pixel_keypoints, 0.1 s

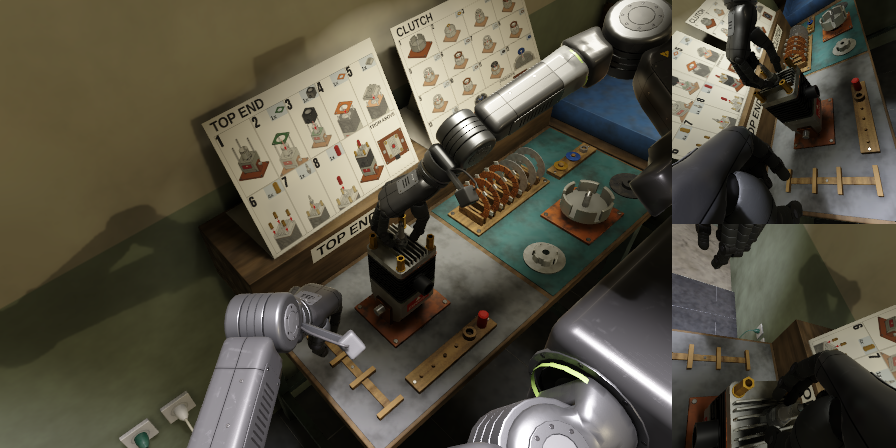R 120 23 938, 11 68 72, -99 12 4, 27, tips 15 26 124, 24 67 125, 6 68 125, -10 40 66, -21 39 60. L -12 177 796, 10 68 72, -37 70 -61, 13, tips 15 -27 124, 15 -67 125, 7 -44 74, -10 -40 66, -22 -39 59. Base. Camera 1787, -10 -69 -72

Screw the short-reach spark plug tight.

R562443500576509507551523494t500500500i500500500m500500500r500500500l500500500 L482601500488681502494658498t500500500i500500500m499500500r500500500l500500499 B500500500
